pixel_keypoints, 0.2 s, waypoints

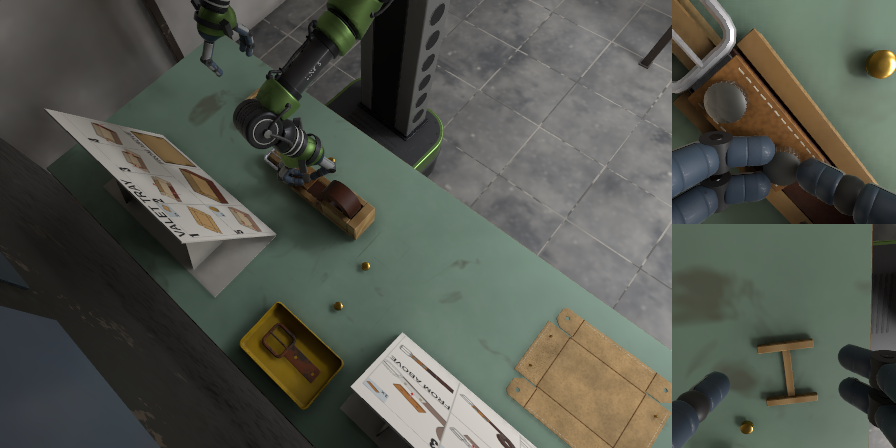R -249 -394 1020, 7 37 93, 69 -69 22, 69, tips 0 -43 145, 12 42 146, -12 42 146. L -67 -105 990, 3 38 92, 100 -8 0, 13, tips 0 16 129, 12 -14 131, -12 -14 130. Base. Camera 903, -6 -38 -92

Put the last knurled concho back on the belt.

R379193500381273499410236501t500500500i500500500m500500500 L465390500479433498463430502t500501500i500499500m500499500 B500500500
